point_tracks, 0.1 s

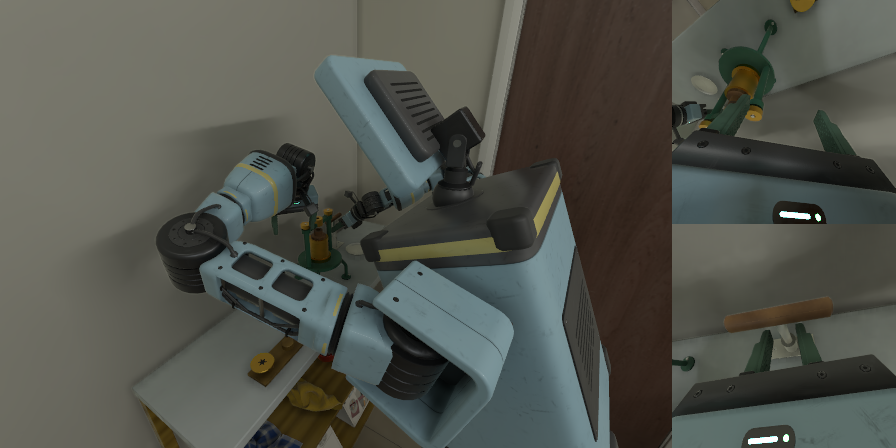R -1 14 1240, -66 44 62, 49 -38 79, 33. L -115 8 823, -11 71 70, -94 15 -30, 90. Base. Camera 636, -3 -90 -43
0: (355.1, 213.2, 1.166)
1: (331.7, 229.0, 1.219)
2: (337.9, 224.1, 1.261)
10: (293.7, 191.6, 0.740)
11: (272.8, 228.8, 0.807)
12: (312.2, 222.8, 0.840)
base: (0.000, 0.000, 0.000)

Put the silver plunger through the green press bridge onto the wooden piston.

0: (353.8, 213.0, 1.169)
1: (332.4, 227.1, 1.235)
2: (334.8, 225.3, 1.251)
10: (290.5, 206.0, 0.708)
11: (267.4, 237.6, 0.786)
12: (308.0, 231.2, 0.820)
